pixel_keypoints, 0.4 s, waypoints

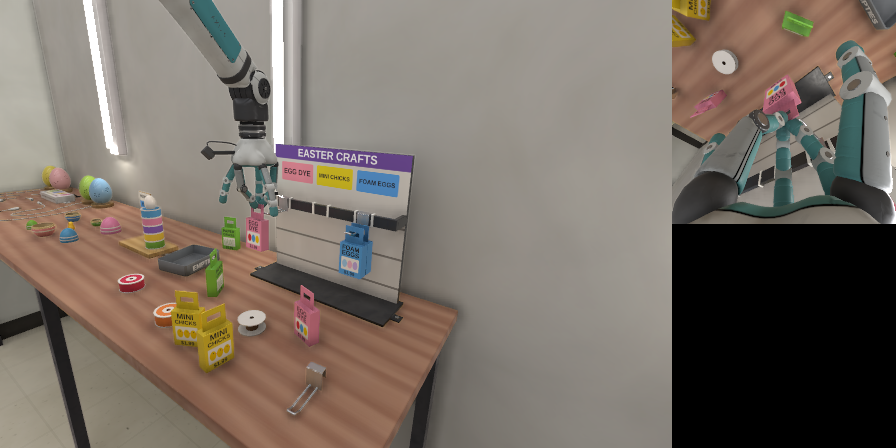R -189 -52 773, -2 95 31, 59 -24 77, 0, tips 0 -6 146, 89 -29 145, 5 7 147, -7 7 148, -88 -29 145. Base. Camera 422, 4 -96 -29

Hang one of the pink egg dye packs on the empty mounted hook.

R422395516423470521427469514t499512493i500500500m489487489r507493494l500500500
